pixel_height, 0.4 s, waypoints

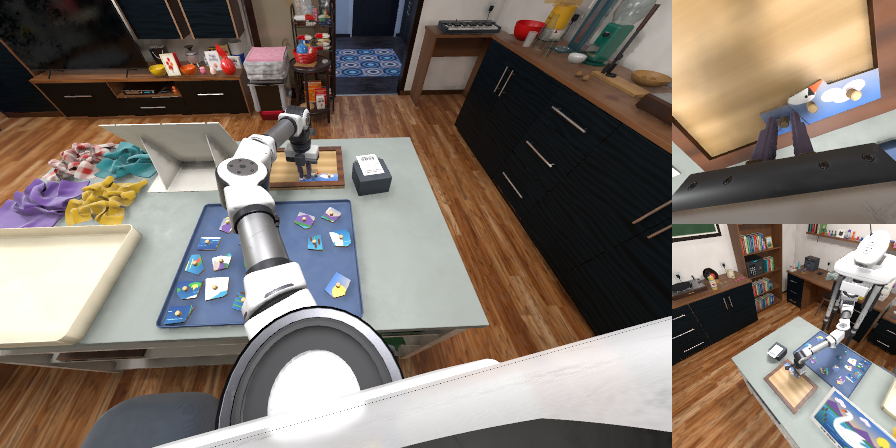R -118 576 671, 0 100 0, 99 0 -14, 19. Base. Camera 611, 0 80 60, 100 0 0

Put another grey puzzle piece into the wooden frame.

R297174068500504500504 B500500500
